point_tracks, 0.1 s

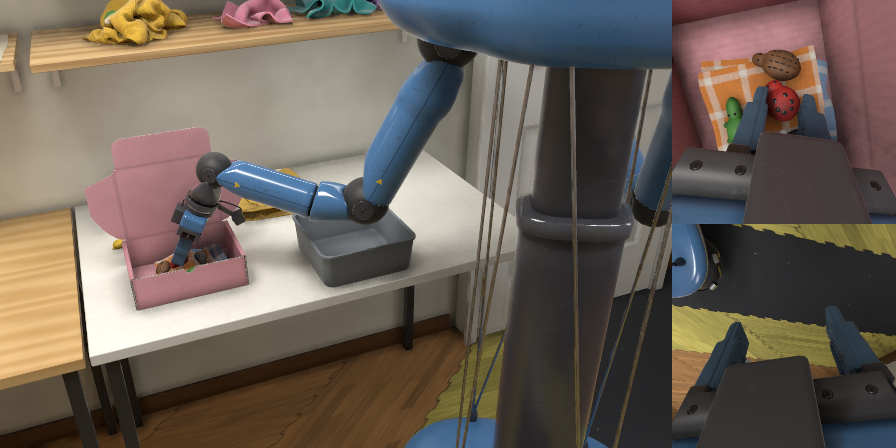R 694 -9 1730, 3 88 48, 18 -48 86, 81. L -344 67 1477, -41 80 44, 1 -48 88, 33. Base. Camera 1584, -3 -88 -48
0: (609.7, 177.3, 1.672)
1: (605.4, 228.8, 1.687)
2: (599.1, 210.4, 1.773)
10: (197.3, 209.4, 1.425)
11: (182.4, 247.1, 1.500)
12: (177.3, 259.4, 1.454)
base: (0.000, 0.000, 0.000)

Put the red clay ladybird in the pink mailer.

0: (609.7, 177.4, 1.672)
1: (605.4, 228.8, 1.687)
2: (599.1, 210.4, 1.773)
10: (197.1, 209.0, 1.424)
11: (183.0, 245.1, 1.507)
12: (176.5, 261.0, 1.447)
